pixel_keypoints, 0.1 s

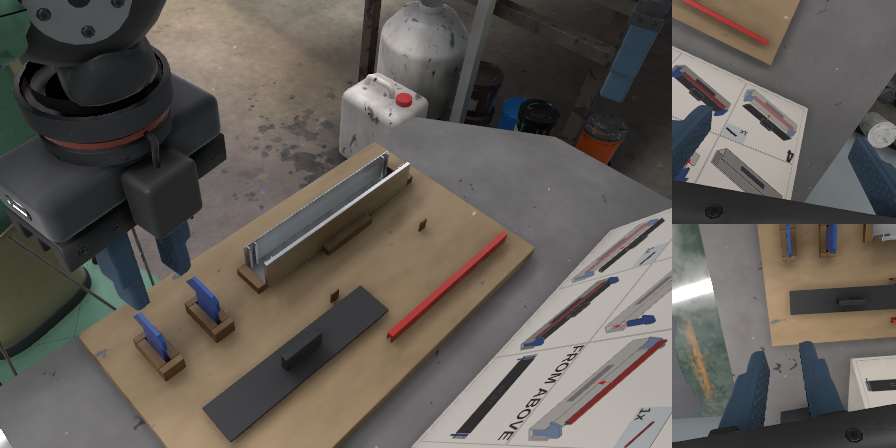R -120 31 384, -5 67 74, 60 -58 56, 26. L 285 -162 561, -5 66 75, 53 -62 58, 110. Camera 581, 5 -66 -75

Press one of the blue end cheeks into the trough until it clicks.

R302335659310556629358504619 L853100501
